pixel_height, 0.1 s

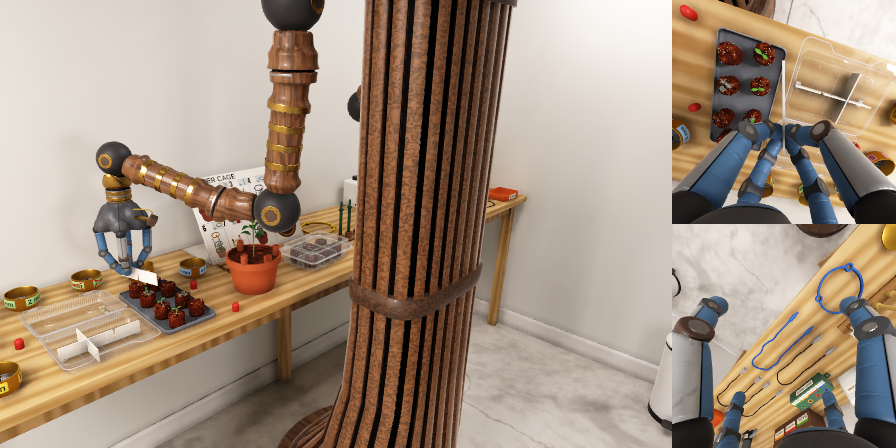R 462 446 1987, 0 100 1, -68 -1 73, 195, tips 0 -110 179, 109 0 179, 0 109 179, -109 0 179. L -519 546 1188, 2 100 -3, 30 -3 -95, 4, tips 0 11 178, 12 0 178, 1 -12 178, -11 0 178. Base. Camera 702, 1 33 94, 100 -3 0

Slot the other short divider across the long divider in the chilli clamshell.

R447169257m500500500 L113279140502517501496t500488492i482506489m497517489r519496488
